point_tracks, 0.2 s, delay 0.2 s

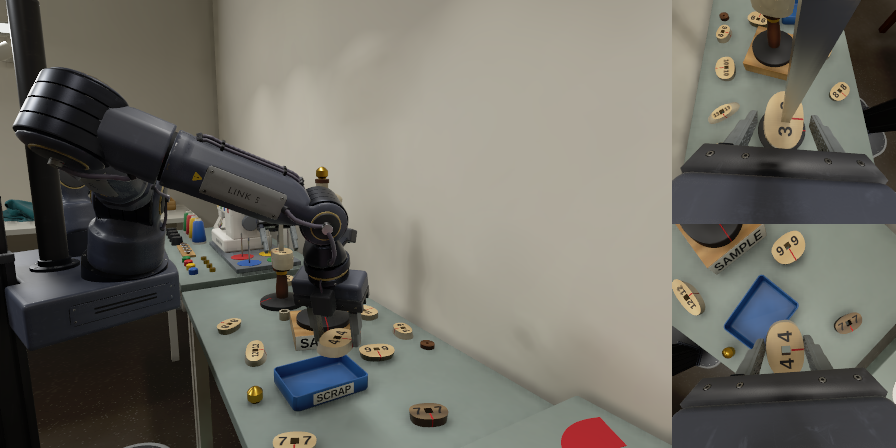R 2 185 670, 11 89 45, 95 5 -32, 55. L -159 67 1162, 24 86 -46, -93 7 -36, 75. Base. Camera 429, 0 -99 -17
0: (327.9, 274.5, 0.616)
1: (315.3, 331.1, 0.682)
2: (357.9, 337.3, 0.658)
10: (273.1, 211.3, 1.217)
11: (263.8, 247.7, 1.145)
12: (296.0, 244.8, 1.179)
base: (0.000, 0.000, 0.000)

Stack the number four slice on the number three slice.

0: (298.8, 218.6, 0.685)
1: (298.1, 275.9, 0.751)
2: (326.9, 284.0, 0.704)
10: (263.1, 203.3, 1.241)
11: (256.3, 239.5, 1.172)
12: (286.9, 236.3, 1.216)
